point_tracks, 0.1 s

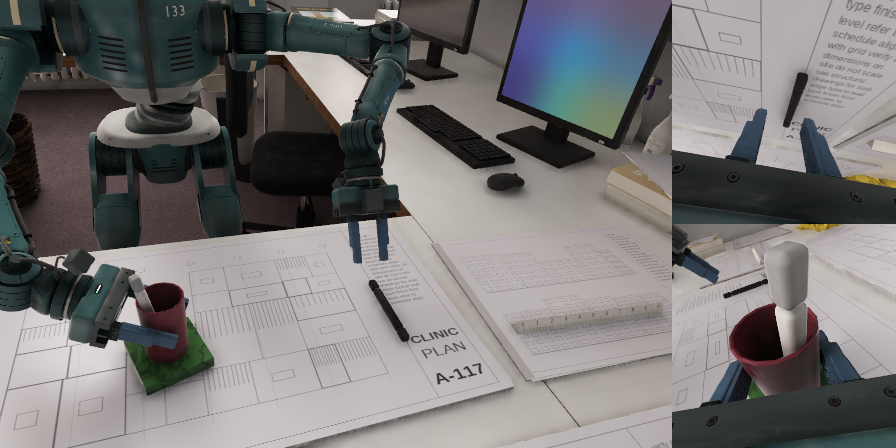R -231 138 690, 92 30 26, 5 55 -83, 62. L 61 55 853, 9 100 0, 96 -8 27, 38. Camera 597, 8 -83 -56
0: (84.5, 298.1, 0.659)
1: (179.1, 300.3, 0.724)
2: (166.0, 341.8, 0.656)
10: (363.6, 186.5, 0.853)
11: (384.8, 252.6, 0.861)
12: (354.0, 255.9, 0.845)

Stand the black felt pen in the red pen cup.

0: (84.3, 298.0, 0.659)
1: (178.5, 301.8, 0.721)
2: (166.4, 340.2, 0.658)
10: (365.7, 188.3, 0.861)
11: (388.1, 253.1, 0.870)
12: (358.0, 257.3, 0.853)
